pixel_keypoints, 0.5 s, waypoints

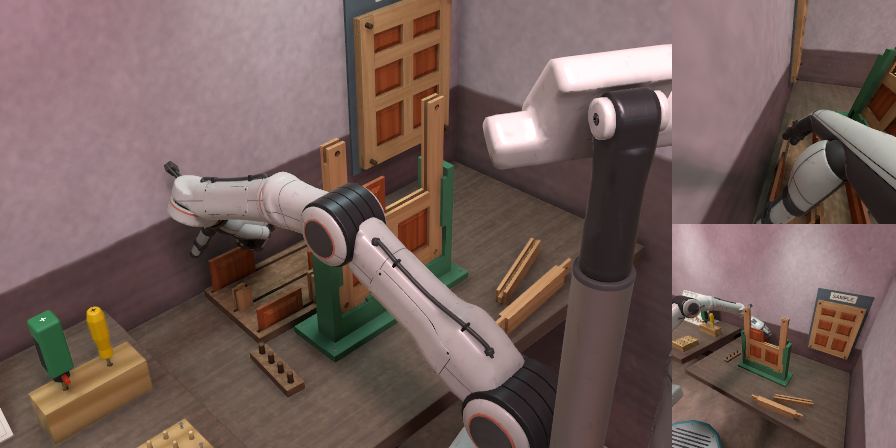R -231 32 1776, -27 52 81, 82 -32 48, 136, tips 21 -13 176, 34 145 178, 9 146 178, -14 57 94, -30 56 84. Base. Camera 1133, -5 -83 -55

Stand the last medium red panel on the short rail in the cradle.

R406499512368558514423527509t500509500i500491500m500490500r500500500l500500500
